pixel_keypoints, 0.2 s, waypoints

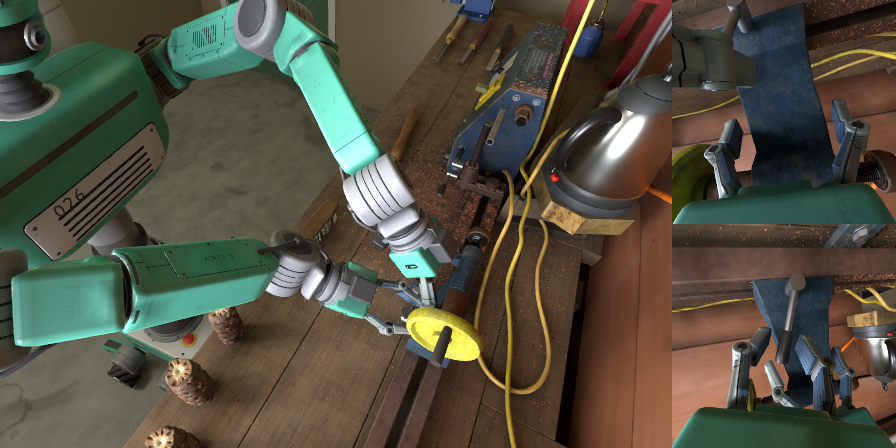R 119 144 589, 88 41 25, 33 -90 28, 34. L 183 111 568, 58 72 38, 48 -68 55, 100. Camera 1527, 1 -62 -78

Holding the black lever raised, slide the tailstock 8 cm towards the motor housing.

R509591498571642508575624492 L579526500625577482609639521
